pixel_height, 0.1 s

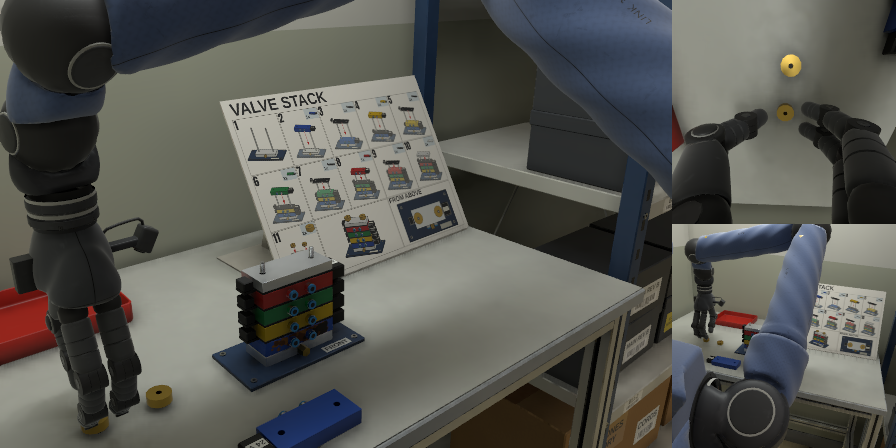R -245 377 529, 0 100 0, 63 0 -77, 43, tips 0 -33 177, 15 32 178, -15 32 178. Base. Camera 427, 0 36 93, 100 0 0

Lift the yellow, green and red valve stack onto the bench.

R112341091500500500523t500489500i500512500m500512500 B500500500
